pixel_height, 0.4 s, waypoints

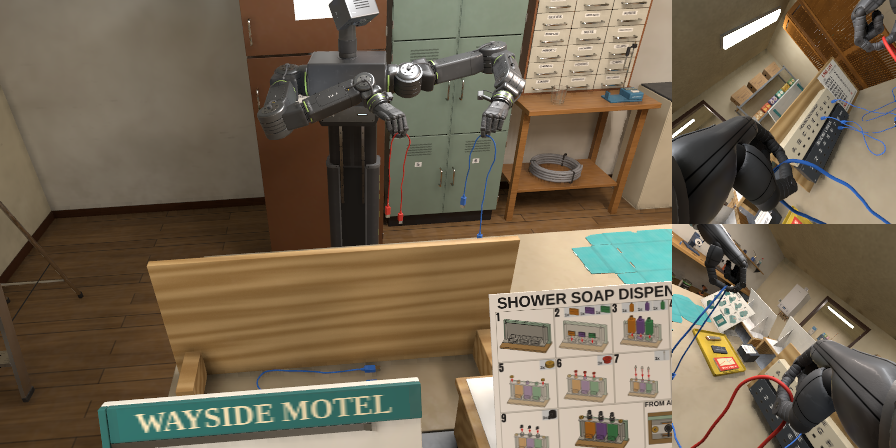R 171 609 1397, 24 91 -35, 51 -42 -75, 0, tips 14 35 90, 16 41 91, 5 38 53, -8 36 47, -18 35 43. L 410 607 1369, -22 91 -36, 46 42 78, 0, tips 15 -33 89, 16 -43 91, 5 -38 53, -9 -36 47, -18 -35 43. Base. Camera 1019, -2 54 84, 100 4 0

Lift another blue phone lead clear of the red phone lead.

R397140408499502500500t504520485i505482484m500500500r500500500l500500500 L483144409497499501501t503479485i505520483m500500500r500501500l500501501 B500500500
